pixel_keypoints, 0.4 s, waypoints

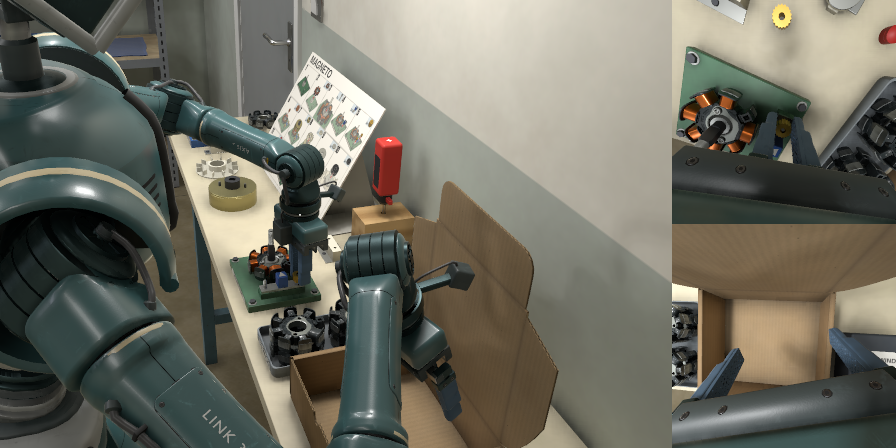R 100 188 837, 28 71 64, 56 42 -71, 110. L -63 88 1214, -2 87 49, 51 43 -74, 19. Base. Camera 720, 3 -87 -49

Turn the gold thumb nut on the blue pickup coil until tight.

R559637500 L464486496459582497468568496 B500500500
